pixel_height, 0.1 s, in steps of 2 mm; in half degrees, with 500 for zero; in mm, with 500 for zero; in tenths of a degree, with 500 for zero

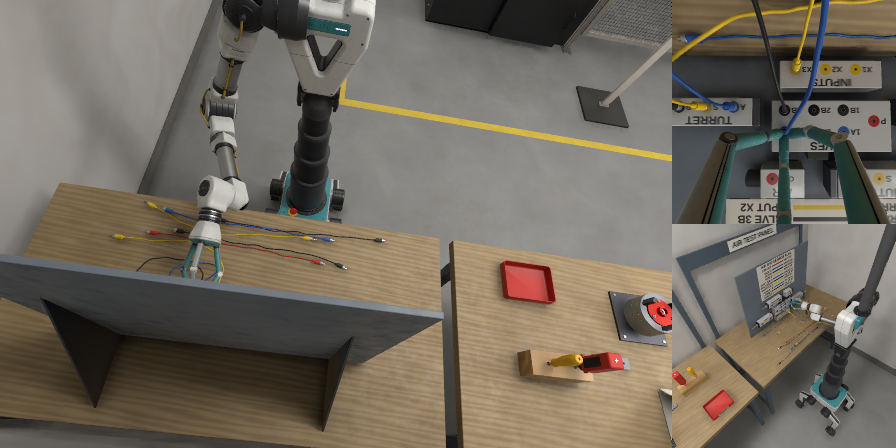R -238 999 255, -9 24 -97, 85 -49 -20, 0, tips 0 -7 199, 7 5 197, -1 1 195. Base. Camera 1964, 12 89 44, 99 -13 0

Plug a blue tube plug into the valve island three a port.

R192297482500500500511t500515495i484487492m515489492 B500500500
